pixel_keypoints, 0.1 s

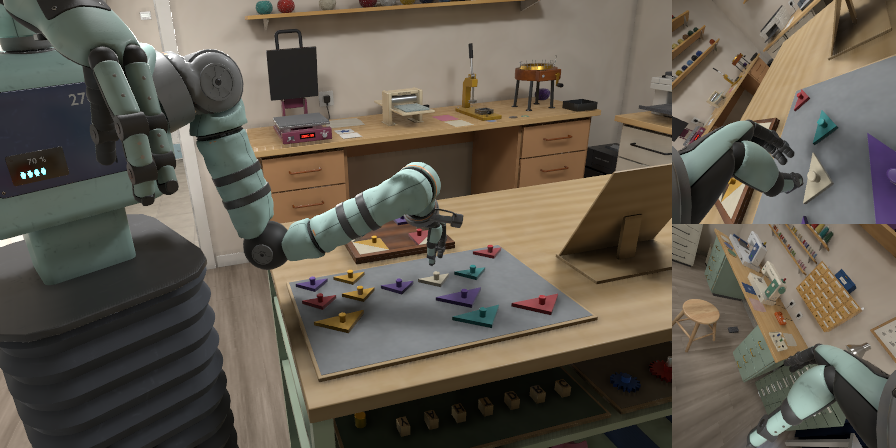R -132 -38 320, 6 92 39, 64 27 -72, 81, tips 13 -10 103, 18 89 104, 3 90 105. L 198 64 1004, 7 92 39, -42 38 -82, 21, tips 12 -22 105, 20 -56 106, 5 -56 105. Base. Camera 522, -6 -92 -39

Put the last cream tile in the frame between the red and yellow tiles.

L599470491595561490602547490t500500500i500500500m500500500
